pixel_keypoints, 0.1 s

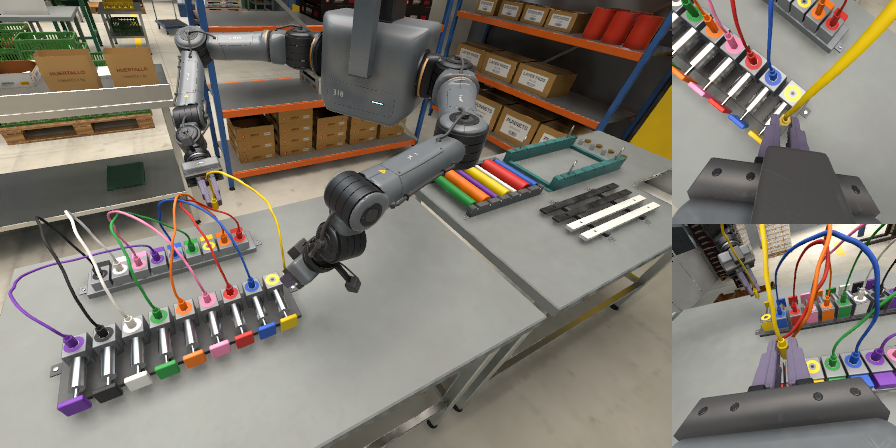R -318 -61 825, 43 84 -34, -87 30 -38, 14. L -100 117 694, -52 43 74, 55 -50 67, 14. Base. Camera 678, 7 -76 -65

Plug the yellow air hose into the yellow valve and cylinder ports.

R356432514370483505363486511 L471539531450561521444569536 B500500500
